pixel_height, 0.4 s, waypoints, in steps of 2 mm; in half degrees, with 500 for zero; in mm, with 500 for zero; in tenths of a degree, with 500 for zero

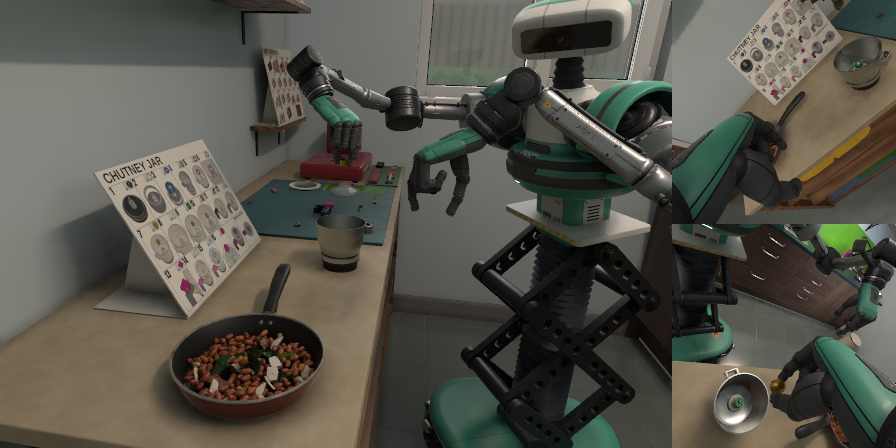R 22 187 1014, -1 100 0, 79 1 -62, 5, tips 16 32 125, 16 62 126, 7 44 66, -10 42 59, -22 41 54. L 166 210 737, -5 100 -4, 96 4 -27, 27, tips 15 -18 124, 15 -76 126, 6 -43 74, -10 -40 66, -21 -39 59. Base. Camera 1244, 1 32 95, 100 -3 0

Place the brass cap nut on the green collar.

R341198482500500500495t501507498i501494498m500500500r500500499l501500500 L417190517474526525502t500501500i500500500m500500500r500500500l500499499 B500500500
